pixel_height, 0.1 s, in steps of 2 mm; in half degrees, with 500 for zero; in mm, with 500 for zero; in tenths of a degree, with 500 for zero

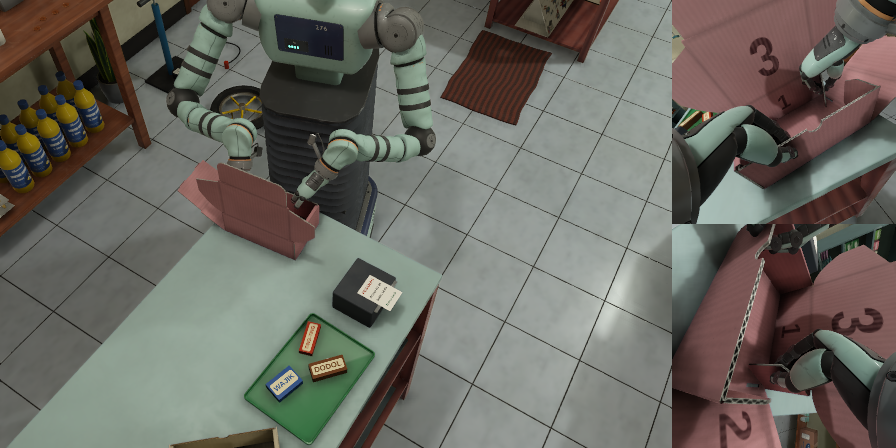R -238 1330 1021, -38 90 -22, 50 0 -86, 0, tips 13 32 104, 18 44 105, 2 46 105. L -85 1316 1051, -37 91 18, 47 1 88, 0, tips 13 -34 105, 17 -45 105, 3 -45 105. Base. Camera 2180, 1 80 59, 100 -2 0

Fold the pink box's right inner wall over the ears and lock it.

R237208430501500500502t501499500i500502500m500502500 L296199432500500500500t504470482i498525488m501513493 B500500500
